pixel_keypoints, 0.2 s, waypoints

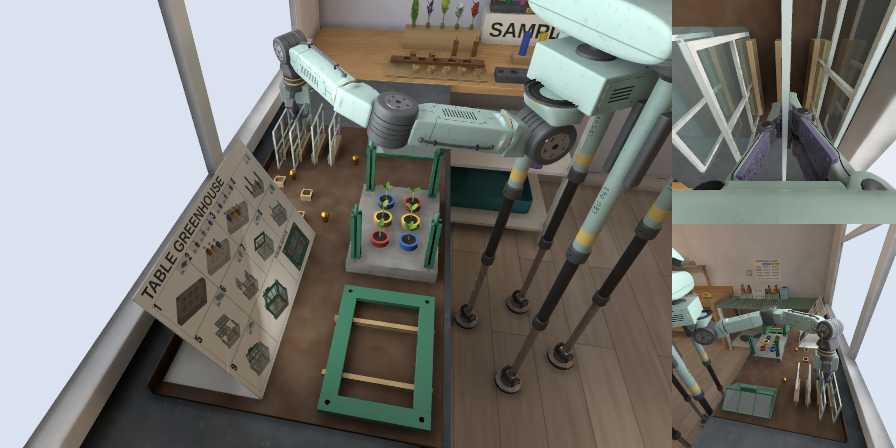R -102 -301 1257, 5 59 81, -98 -12 15, 3. Base. Camera 750, -2 -72 -69

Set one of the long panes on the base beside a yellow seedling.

R459289489467341491463340490 B500500500
